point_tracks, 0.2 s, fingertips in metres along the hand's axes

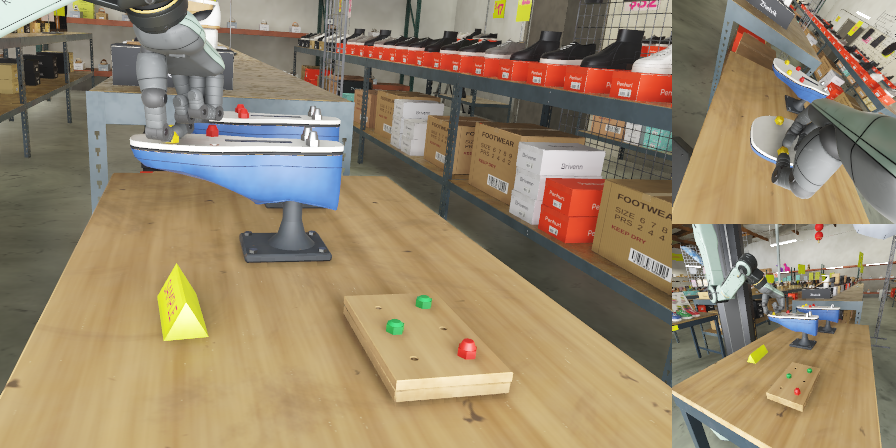R -204 -103 780, -7 95 29, 25 -27 93, 3, tips 22 40 128, 24 72 131, 8 53 89, -14 48 80. Base. Camera 297, 6 -96 -29
0: (172.6, 42.7, 0.745)
1: (169.0, 142.7, 0.769)
2: (178.1, 140.0, 0.790)
3 thumb: (0.022, 0.040, 0.128)
4 index: (0.024, 0.072, 0.131)
5 middle: (0.008, 0.053, 0.089)
6 ring: (-0.014, 0.048, 0.080)
base: (0.000, 0.000, 0.000)

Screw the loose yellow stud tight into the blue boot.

0: (172.9, 42.7, 0.745)
1: (167.3, 142.5, 0.769)
2: (179.8, 140.3, 0.790)
3 thumb: (0.022, 0.037, 0.128)
4 index: (0.023, 0.072, 0.131)
5 middle: (0.008, 0.052, 0.089)
